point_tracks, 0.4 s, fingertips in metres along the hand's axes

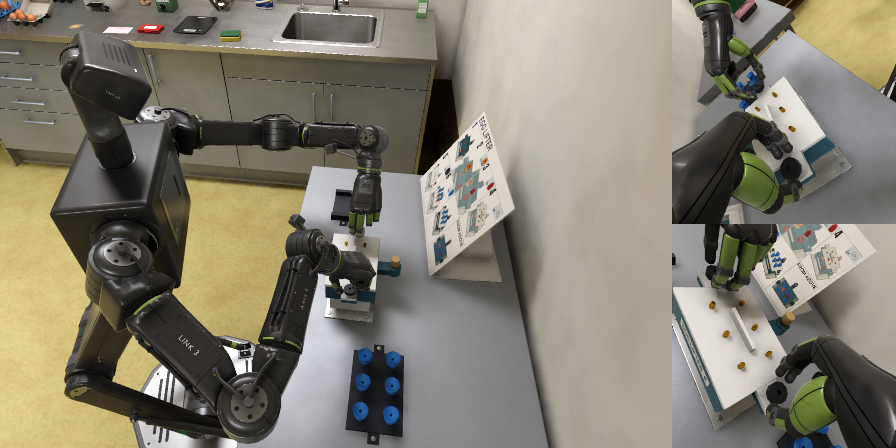R 31 141 1012, -1 71 70, 90 -30 32, 33, tips 15 24 124, 24 72 125, 7 72 125, -10 40 65, -21 39 59. L 57 1 1158, -1 71 70, 17 -69 70, 34, tips 16 -23 124, 24 -72 125, 6 -72 125, -10 -40 65, -21 -39 59. Base. Camera 938, 1 -71 -70
0: (350.5, 249.8, 0.927)
1: (338.3, 289.2, 1.003)
2: (359.1, 281.0, 1.020)
3 thumb: (0.015, 0.024, 0.124)
4 index: (0.024, 0.072, 0.125)
5 middle: (0.007, 0.072, 0.125)
6 ring: (-0.010, 0.040, 0.065)
7 little: (-0.021, 0.039, 0.059)
10: (359.1, 188.2, 1.074)
11: (358.3, 216.5, 1.177)
12: (355.6, 230.9, 1.139)
13 thumb: (0.016, -0.023, 0.124)
14 index: (0.024, -0.072, 0.125)
15 middle: (0.006, -0.072, 0.125)
16 ring: (-0.010, -0.040, 0.065)
17 little: (-0.021, -0.039, 0.059)
base: (0.000, 0.000, 0.000)

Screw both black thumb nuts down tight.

0: (350.4, 252.9, 0.933)
1: (337.5, 292.1, 1.008)
2: (359.6, 283.4, 1.026)
3 thumb: (0.015, 0.020, 0.125)
4 index: (0.023, 0.073, 0.126)
5 middle: (0.007, 0.073, 0.125)
7 little: (-0.021, 0.039, 0.060)
10: (358.9, 191.0, 1.080)
11: (358.2, 218.7, 1.184)
12: (355.4, 233.7, 1.144)
13 thumb: (0.015, -0.022, 0.124)
15 middle: (0.006, -0.073, 0.125)
16 ring: (-0.010, -0.040, 0.066)
